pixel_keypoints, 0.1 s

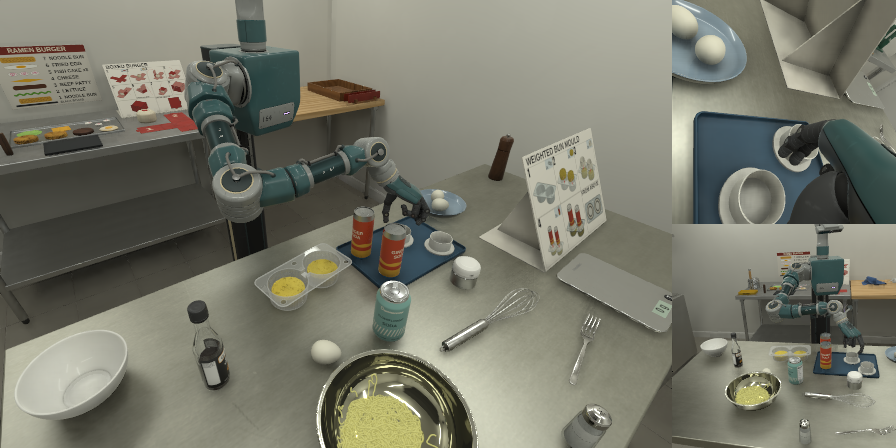R 182 -14 929, -2 84 54, 100 2 1, 72, tips 15 3 124, 24 90 125, 7 90 125, -10 40 67, -22 39 60. Base. Camera 568, 3 -84 -55

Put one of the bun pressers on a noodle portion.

R570435505546493504582494504t500499500i500501500m500500500r500500500l500500500 B500500500
